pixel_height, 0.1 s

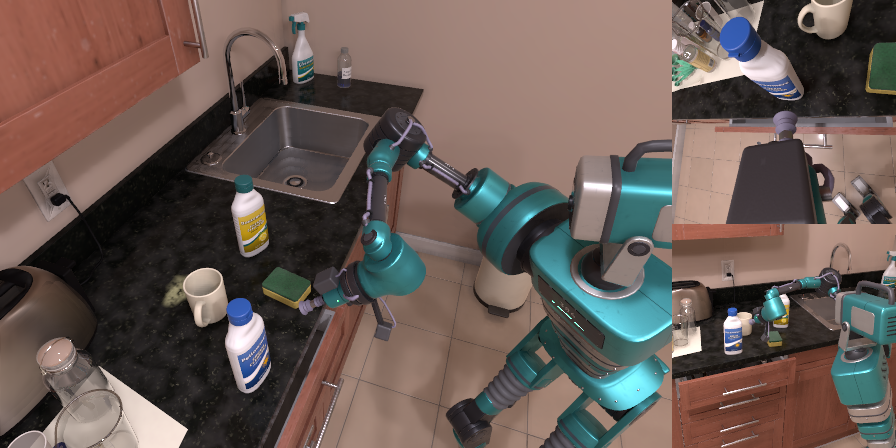R -54 595 454, -80 60 4, 15 14 98, 40. Camera 927, 0 67 75, 100 0 0

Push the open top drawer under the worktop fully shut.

R319315287500502502500
